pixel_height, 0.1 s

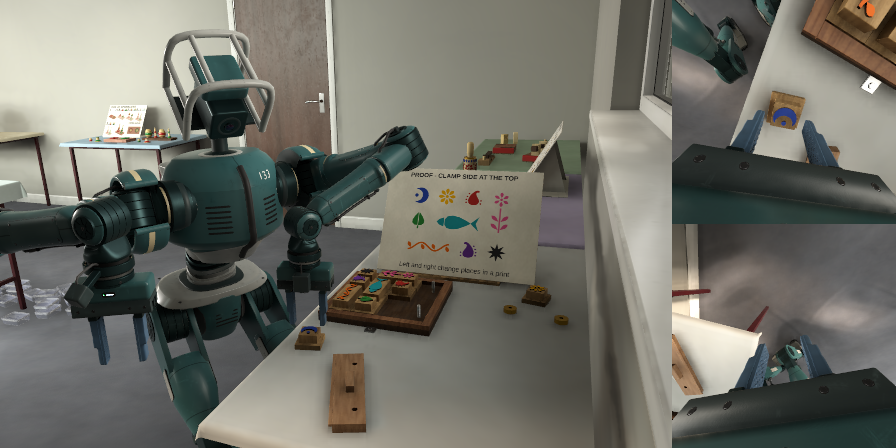R -339 412 745, -1 100 0, -99 -1 -12, 46. L -81 520 1059, -1 100 0, 99 1 -17, 54. Base. Camera 580, -1 29 96, 100 4 0

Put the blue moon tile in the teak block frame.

R123352168 L308322048 B500500500
